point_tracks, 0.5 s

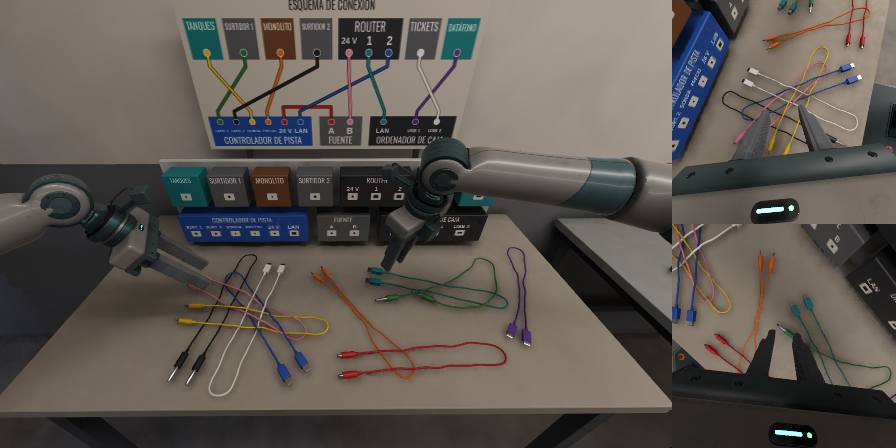R 128 81 628, -16 66 73, 77 -38 51, 30. L -287 104 598, 49 54 68, 42 54 -73, 50. Base. Head 0 36. Camera 590, 0 -81 -59
0: (411.4, 223.9, 0.540)
1: (384.5, 264.3, 0.615)
2: (399.5, 254.4, 0.641)
10: (147.2, 244.1, 0.516)
11: (201.6, 283.0, 0.572)
12: (199.3, 261.4, 0.623)
base: (0.000, 0.000, 0.000)
head: (-0.002, 0.628)

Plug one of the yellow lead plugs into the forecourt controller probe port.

0: (341.3, 257.2, 0.539)
1: (322.2, 295.4, 0.610)
2: (338.2, 282.8, 0.639)
10: (213.2, 257.8, 0.586)
11: (252.6, 297.4, 0.630)
12: (253.1, 275.0, 0.685)
